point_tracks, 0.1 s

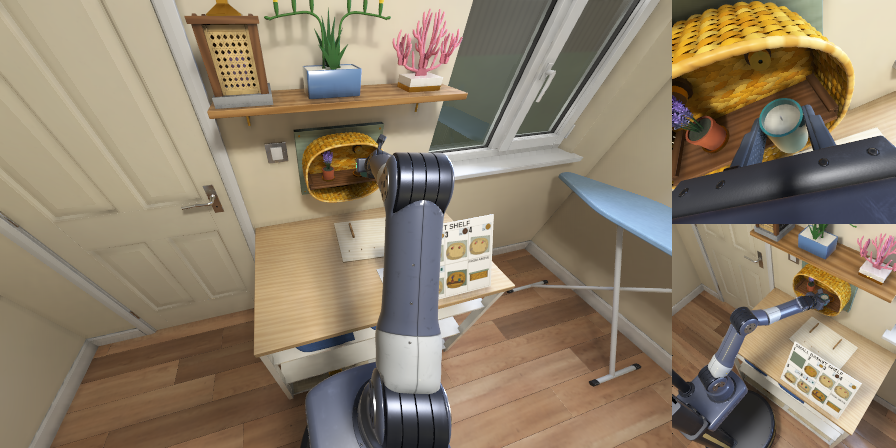R 122 -232 891, -6 -22 97, 100 -6 5, 45. Base. Head -14 43. Camera 810, 0 -73 -68
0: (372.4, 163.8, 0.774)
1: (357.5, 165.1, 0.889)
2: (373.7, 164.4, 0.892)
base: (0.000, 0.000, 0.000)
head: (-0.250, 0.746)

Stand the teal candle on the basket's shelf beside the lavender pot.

0: (368.8, 162.9, 0.804)
1: (355.5, 164.5, 0.919)
2: (369.9, 163.9, 0.922)
head: (-0.252, 0.746)
